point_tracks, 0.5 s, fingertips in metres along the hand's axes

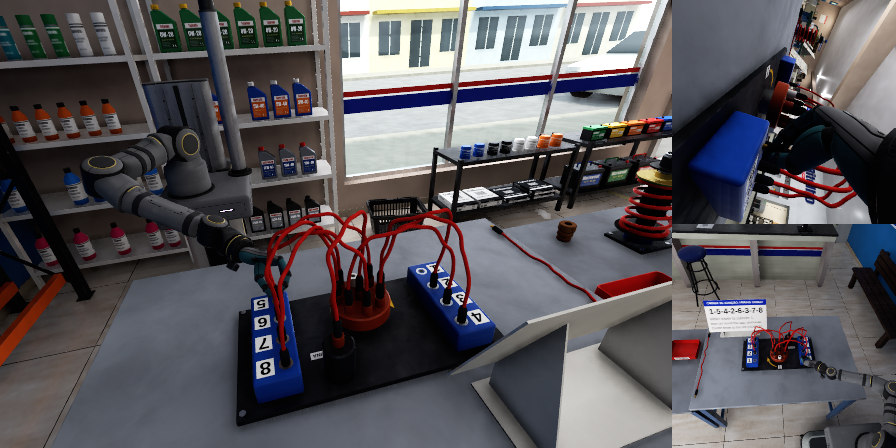R -127 142 683, 32 81 -50, 94 -32 10, 9, tips 11 26 104, 18 47 105, 4 50 105. Base. Camera 531, -5 -87 -48
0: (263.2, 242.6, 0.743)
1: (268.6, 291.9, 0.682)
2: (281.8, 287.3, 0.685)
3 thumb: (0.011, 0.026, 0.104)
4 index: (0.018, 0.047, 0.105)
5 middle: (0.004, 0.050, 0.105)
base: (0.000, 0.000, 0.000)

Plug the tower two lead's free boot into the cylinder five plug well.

0: (262.9, 246.7, 0.751)
1: (271.0, 295.0, 0.690)
2: (279.9, 291.7, 0.692)
3 thumb: (0.015, 0.051, 0.093)
4 index: (0.016, 0.030, 0.096)
5 middle: (0.004, 0.039, 0.101)
